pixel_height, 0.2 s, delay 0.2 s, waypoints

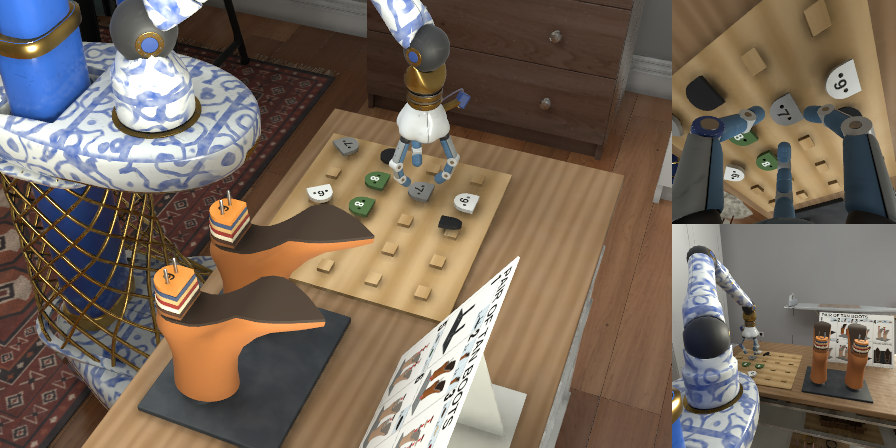R 132 1036 1309, 1 100 0, 12 0 -99, 51, tips 0 -33 147, 29 17 147, -29 17 146. Base. Camera 1100, -1 66 75, 100 2 0

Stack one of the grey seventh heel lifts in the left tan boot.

R419185032500500500499t500500500i500500500m500501500 B501500500
